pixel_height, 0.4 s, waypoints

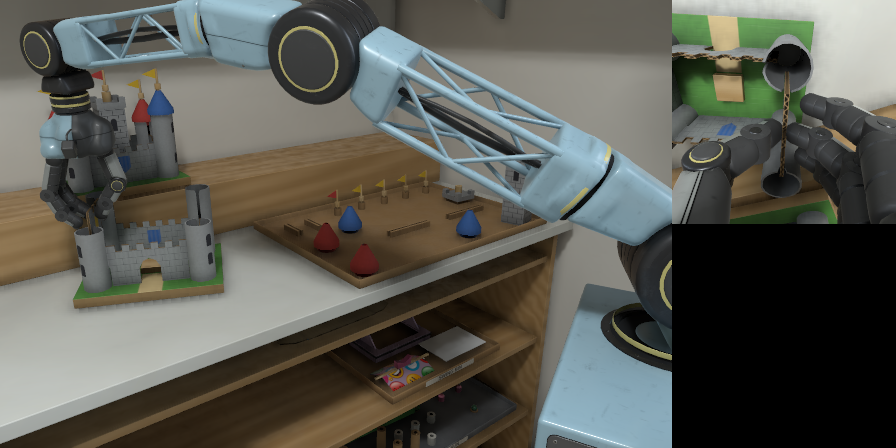R -437 307 951, -1 100 10, -98 1 -21, 0, tips 0 -13 176, 30 24 178, 0 11 175, -30 23 178. Camera 455, -1 34 94, 100 2 0

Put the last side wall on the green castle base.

R093216130500500500500t500504498i500500500m500495498r500499500
